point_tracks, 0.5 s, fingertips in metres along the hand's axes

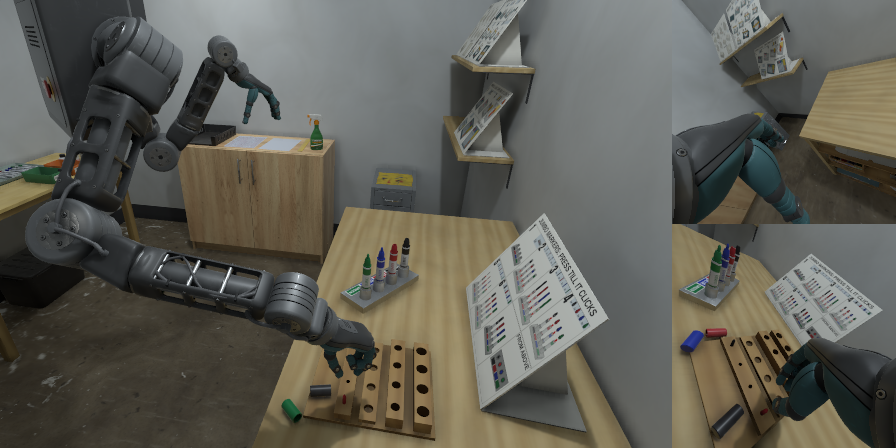R 22 272 726, -1 90 45, 92 -17 36, 18, tips 15 30 124, 23 63 125, 6 63 125, -10 40 66. L -235 -337 1227, -2 90 44, -76 28 -59, 96, tips 15 12 123, 21 -106 124, 4 -106 125, -13 -107 122. Camera 669, 2 -90 -44
0: (348.1, 317.2, 0.673)
1: (337.4, 370.5, 0.719)
2: (355.5, 364.5, 0.733)
3 thumb: (0.015, 0.030, 0.124)
4 index: (0.023, 0.063, 0.125)
5 middle: (0.006, 0.063, 0.125)
6 ring: (-0.010, 0.040, 0.066)
10: (258.4, 77.0, 1.174)
11: (244.7, 119.3, 1.193)
12: (276.4, 115.1, 1.262)
13 thumb: (0.015, 0.012, 0.123)
14 index: (0.021, -0.106, 0.124)
15 middle: (0.004, -0.106, 0.125)
16 ring: (-0.013, -0.107, 0.122)

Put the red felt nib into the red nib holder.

0: (345.7, 338.3, 0.676)
1: (334.4, 390.1, 0.722)
2: (353.1, 384.5, 0.734)
5 middle: (0.006, 0.064, 0.125)
10: (258.5, 76.9, 1.174)
11: (244.8, 119.2, 1.193)
12: (276.5, 115.0, 1.262)
